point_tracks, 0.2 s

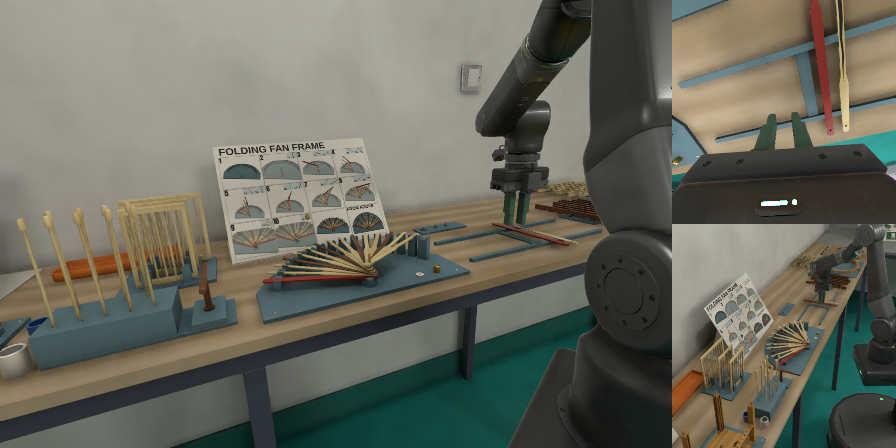R 420 -10 736, 5 96 27, 98 -9 16, 21. Base. Camera 266, -6 -96 -27
0: (519.5, 166.9, 0.704)
1: (506.0, 219.4, 0.733)
2: (521.6, 217.8, 0.739)
base: (0.000, 0.000, 0.000)

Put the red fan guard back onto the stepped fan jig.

0: (533.5, 169.8, 0.723)
1: (520.7, 221.0, 0.751)
2: (534.2, 218.9, 0.762)
